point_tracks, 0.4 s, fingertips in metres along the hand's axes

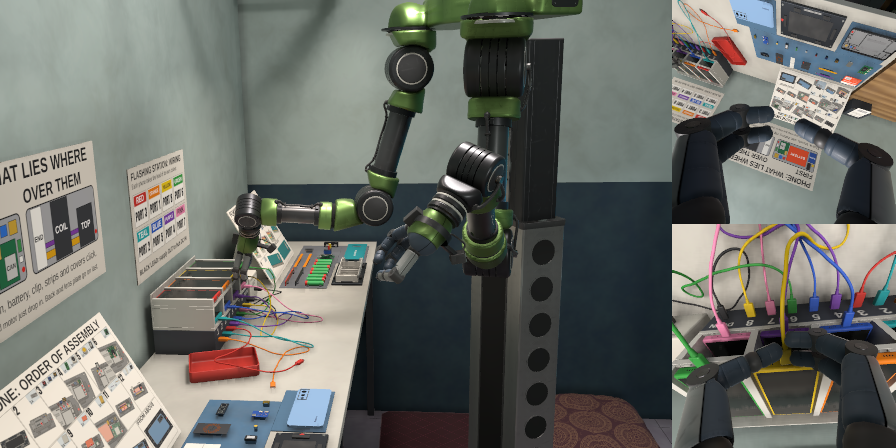R -275 161 1982, -19 95 24, -11 23 -97, 4, tips 0 -10 127, 12 9 130, -12 12 130. L 72 82 1141, -66 62 43, -13 47 -87, 20, tips 0 19 129, 12 -18 130, -12 -18 131. Base. Camera 735, -3 -97 -23
0: (247.4, 239.1, 1.953)
1: (241.8, 276.7, 1.994)
2: (239.9, 279.2, 1.971)
3 thumb: (0.000, -0.010, 0.127)
4 index: (0.012, 0.009, 0.130)
5 middle: (-0.012, 0.012, 0.130)
10: (429.2, 227.9, 1.089)
11: (376.9, 278.1, 1.124)
12: (378.6, 265.3, 1.159)
13 thumb: (0.000, 0.019, 0.129)
14 index: (0.012, -0.018, 0.130)
15 middle: (-0.012, -0.018, 0.131)
base: (0.000, 0.000, 0.000)

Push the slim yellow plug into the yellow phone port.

0: (243.4, 237.9, 1.953)
1: (238.0, 275.9, 1.991)
2: (236.3, 277.9, 1.972)
3 thumb: (0.000, 0.005, 0.117)
4 index: (0.012, -0.003, 0.122)
5 middle: (-0.012, 0.000, 0.123)
10: (429.2, 226.3, 1.089)
11: (377.0, 276.6, 1.123)
12: (378.6, 263.9, 1.158)
13 thumb: (0.000, 0.020, 0.130)
15 middle: (-0.012, -0.018, 0.130)
